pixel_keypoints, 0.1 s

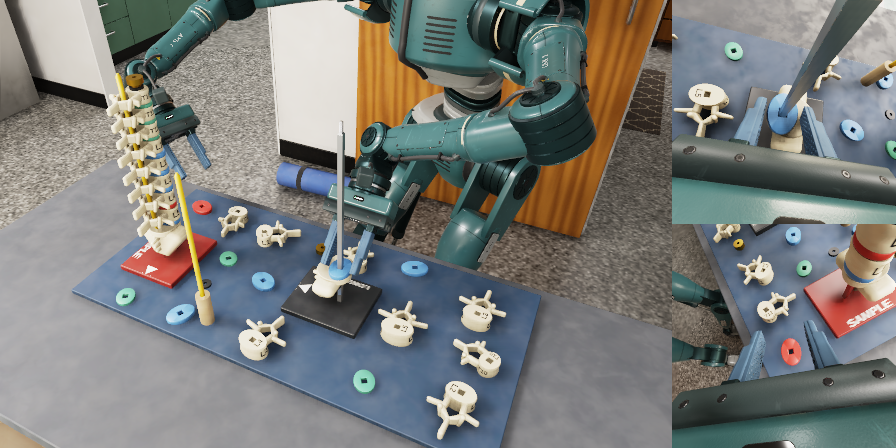R -288 -114 1099, 51 86 2, -70 43 -56, 48. L 9 63 888, -33 94 -7, -89 -29 36, 42. Base. Camera 701, 0 -79 -61

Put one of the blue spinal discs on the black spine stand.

R327339500 L529448500488541502525560498 B500500500
